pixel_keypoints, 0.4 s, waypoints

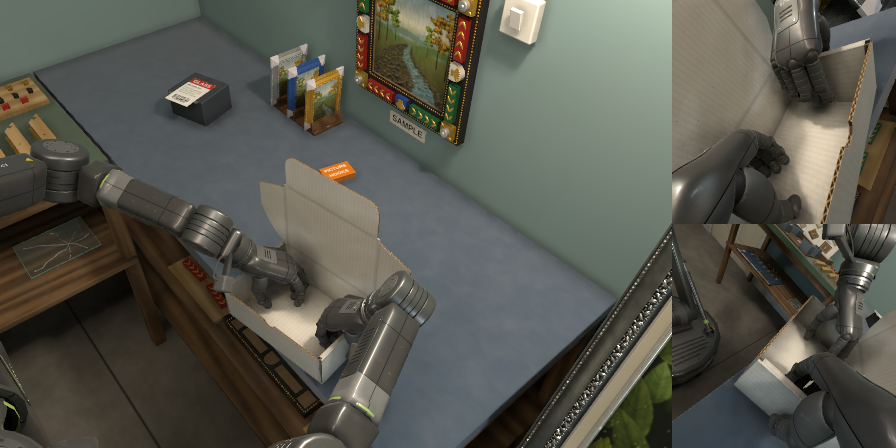R 10 224 1065, 1 71 70, -84 -38 40, 24, tips 16 30 123, 21 70 125, 4 69 124, -12 66 121, -27 68 109. L -108 148 1150, 2 72 70, -98 13 -11, 38, tips 16 -24 124, 21 -80 126, 4 -75 125, -13 -77 122, -27 -78 109. Base. Camera 928, 0 -71 -70

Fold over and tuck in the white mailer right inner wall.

R509630497513694504500683497t501514496i500485497m500495499r500498499l500500500 L436558511420625509461616512t496522500i500504500m500498501r500500501l500499500 B500500500
